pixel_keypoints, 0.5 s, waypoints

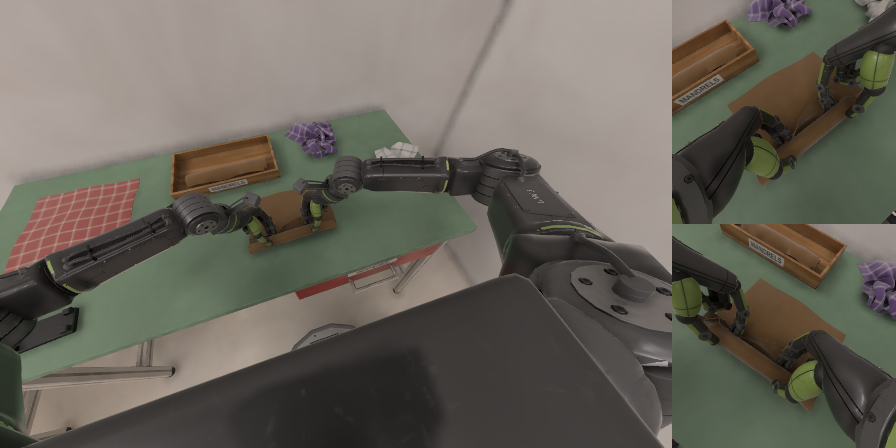R -73 0 650, -17 82 55, -51 -55 66, 23, tips 15 27 125, 23 65 126, 6 65 125, -10 40 66, -22 39 60. L -186 35 628, 38 66 65, 8 67 -74, 23, tips 15 -27 125, 24 -65 125, 6 -65 125, -10 -40 66, -21 -39 60. Base. Head -18 58. Camera 1433, 0 -53 -85

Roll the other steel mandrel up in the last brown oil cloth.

R476436541475500508471493505t500503499i500500499m500499500r500500500l501500499 L407464546432520510434510507t499498500i500500500m500499500r500500501l500500500 B500500500 E501500
